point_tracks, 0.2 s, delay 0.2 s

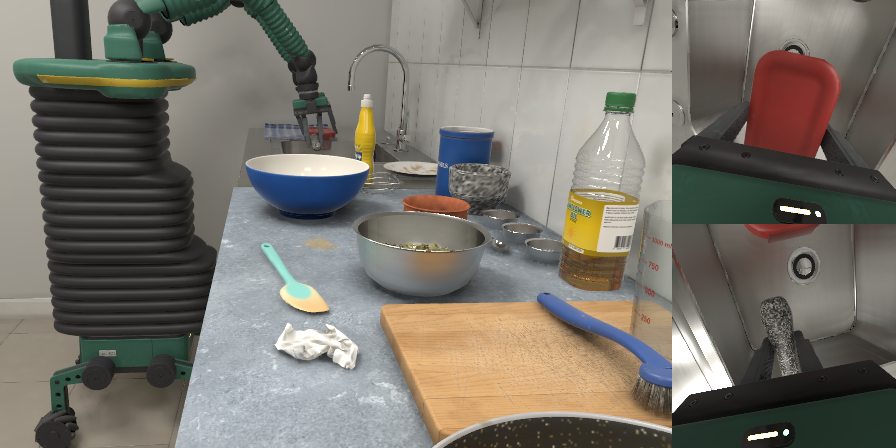R -69 -267 1855, 11 95 29, 99 -14 8, 31. L -54 -322 2053, 30 90 31, -94 33 -3, 97. Base. Camera 1213, 4 -96 -28
0: (309.4, 104.8, 1.820)
1: (306.2, 142.8, 1.853)
2: (321.6, 140.8, 1.857)
10: (309.7, 102.4, 2.016)
11: (304.9, 139.5, 2.051)
12: (335.2, 129.2, 2.054)
base: (0.000, 0.000, 0.000)

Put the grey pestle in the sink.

0: (311.8, 135.2, 1.847)
1: (313.5, 171.4, 1.882)
2: (319.4, 170.5, 1.884)
10: (311.6, 126.3, 2.040)
11: (309.3, 161.9, 2.075)
12: (334.8, 153.0, 2.078)
